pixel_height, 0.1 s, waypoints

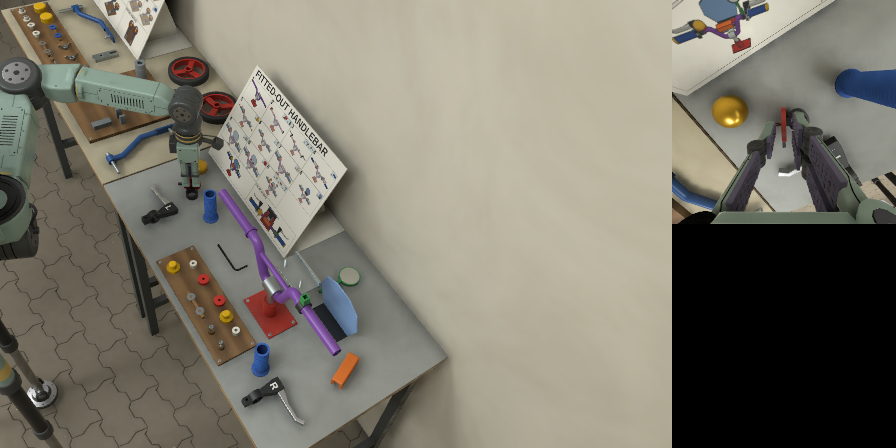R -220 1210 1078, 0 100 -1, 8 -1 -100, 20. Base. Camera 1263, 11 78 62, 99 -14 0

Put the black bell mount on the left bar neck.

R190169073493527497540 B500500500
